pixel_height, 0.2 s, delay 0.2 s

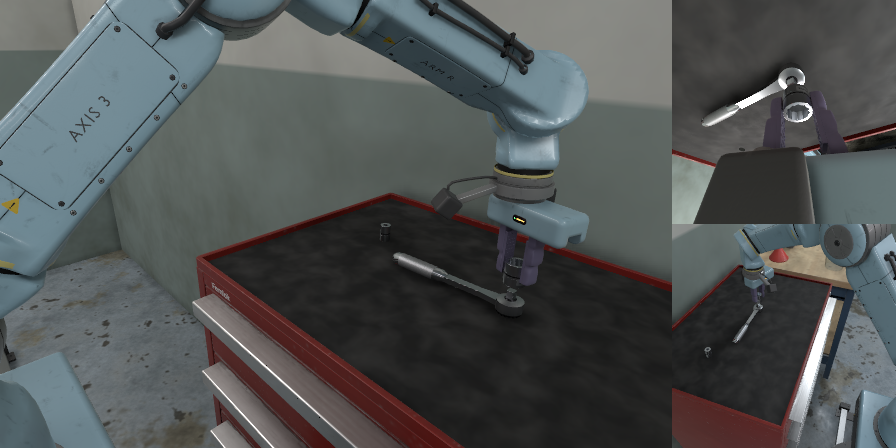R 215 252 474, 2 100 -2, 42 -3 -91, 26. Camera 320, 0 39 92, 100 -1 0

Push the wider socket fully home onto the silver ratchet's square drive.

R508266062500503499474
